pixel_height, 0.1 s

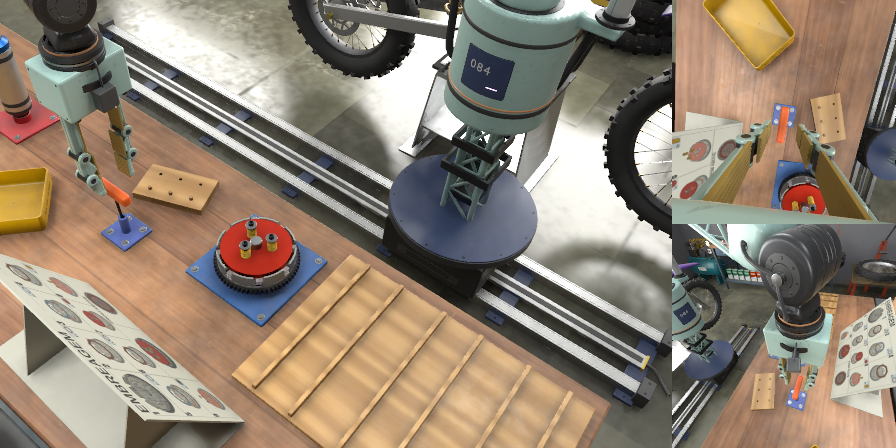R -349 791 801, 1 100 1, 59 -1 80, 50. Base. Camera 960, 4 75 66, 100 -6 0

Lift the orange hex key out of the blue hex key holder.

R109179149502501499500 B500500500
